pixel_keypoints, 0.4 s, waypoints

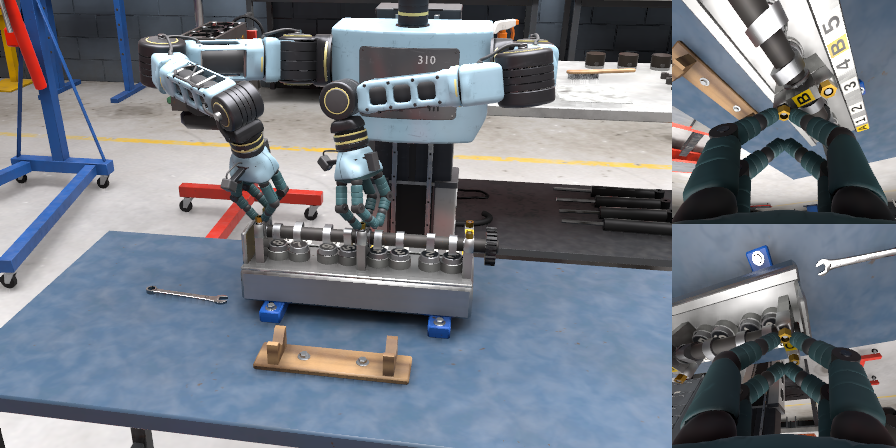R -134 -29 1341, 14 76 63, -90 -16 39, 8, tips 18 -11 130, 19 13 130, -19 7 128, -19 -5 128. L 59 -5 1286, 21 96 20, 70 -30 65, 8, tips 18 12 131, 19 -12 131, -19 -5 128, -19 7 128. Base. Camera 1516, -1 -91 -41

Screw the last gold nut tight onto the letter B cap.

R414397500432476501423474499t500508497i500486494m500494497r500506497 L524396503533496490521498502t500493497i500513495m500506497r500494497 B500500500
